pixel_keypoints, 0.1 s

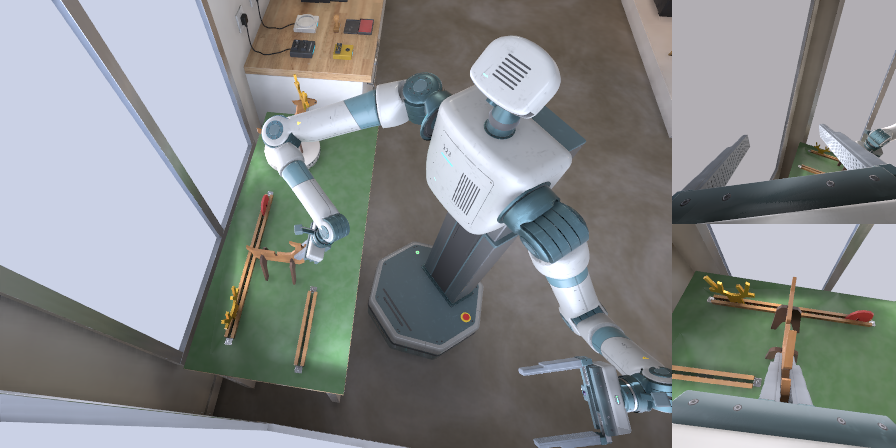R -125 103 1287, -47 36 81, 16 -87 47, 9. L 406 374 775, -99 15 4, -15 -98 16, 128. Base. Camera 1340, -4 -48 -87

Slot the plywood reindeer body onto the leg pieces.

R477528503461555498464535507 L755758500688714500704828500 B500500500
